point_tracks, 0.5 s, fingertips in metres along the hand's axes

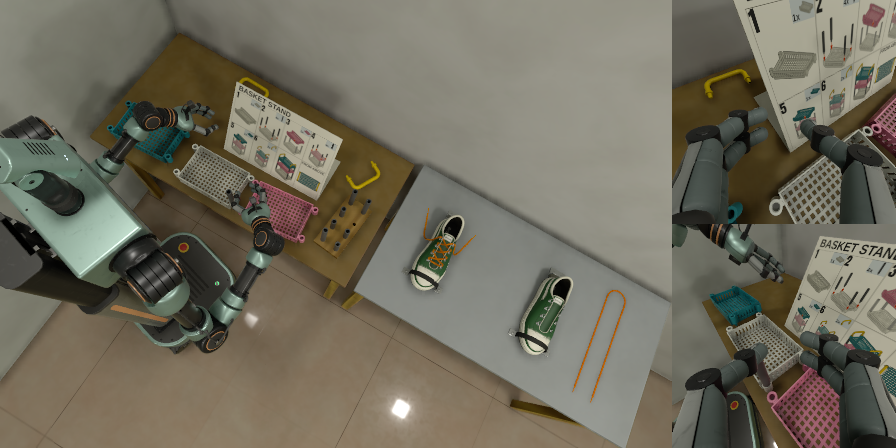R -296 -106 1442, -42 -68 60, 91 -37 21, 34, tips 0 -26 146, 12 25 147, -12 25 147. L -438 -363 1544, 63 -12 77, 43 88 -21, 34, tips 0 26 145, 12 -25 146, -12 -25 147. Base. Camera 1607, 9 -28 -96
0: (256.2, 215.4, 1.370)
1: (237.2, 193.7, 1.436)
2: (252.6, 188.0, 1.447)
3 thumb: (0.000, -0.026, 0.146)
4 index: (0.012, 0.025, 0.147)
5 middle: (-0.012, 0.025, 0.147)
10: (180.0, 117.6, 1.452)
11: (213.4, 126.1, 1.538)
12: (207.9, 113.5, 1.550)
13 thumb: (0.000, 0.026, 0.145)
14 index: (0.012, -0.025, 0.146)
15 middle: (-0.012, -0.025, 0.147)
base: (0.000, 0.000, 0.000)

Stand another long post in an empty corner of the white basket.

0: (290.4, 222.1, 1.386)
1: (276.3, 195.4, 1.453)
2: (292.4, 193.1, 1.462)
10: (179.9, 117.6, 1.452)
11: (213.4, 126.1, 1.539)
12: (207.8, 113.6, 1.550)
